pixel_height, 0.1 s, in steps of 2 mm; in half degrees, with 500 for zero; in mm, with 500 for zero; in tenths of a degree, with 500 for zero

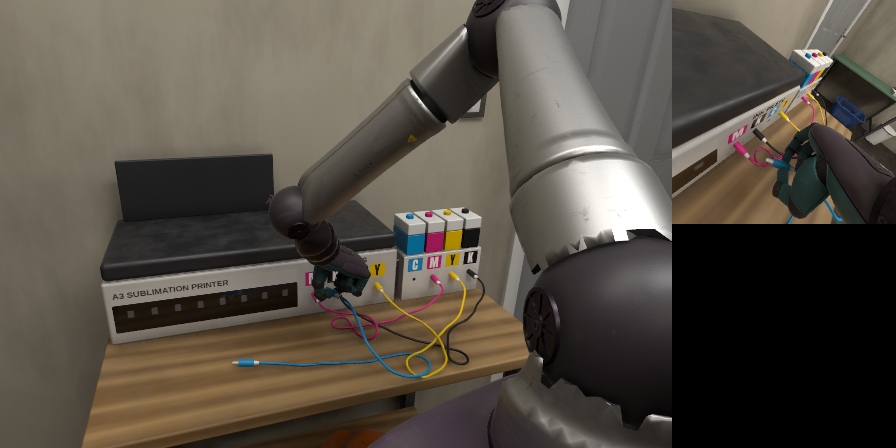R 4 413 718, -12 98 14, 80 1 60, 1, tips 18 35 106, 19 56 107, 6 45 63, -10 43 55, -22 42 51. Base. Camera 1296, 1 35 94, 100 -2 0

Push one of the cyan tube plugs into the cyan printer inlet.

R356295438499523499499t500507497i501494497m500499501r500500500l501499501 B500500500
